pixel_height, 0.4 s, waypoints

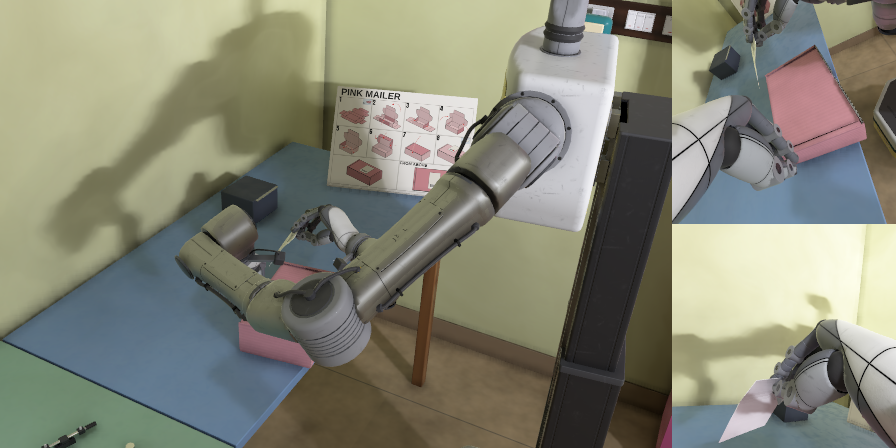R -50 852 1412, -73 53 44, -16 -75 65, 0, tips 19 50 132, 26 56 135, 7 52 133, -11 48 130. L -135 895 1188, -2 99 -15, -11 -15 -98, 0, tips 18 -44 134, 25 -55 136, 7 -54 135, -11 -56 131. Base. Camera 1051, 2 51 86, 100 -3 0

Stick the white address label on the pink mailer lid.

R302250190497502503500t494525488i494477488m499493496r500499499 L251307155500500500500t500497500i499503499m500500500r500500500 B500500500
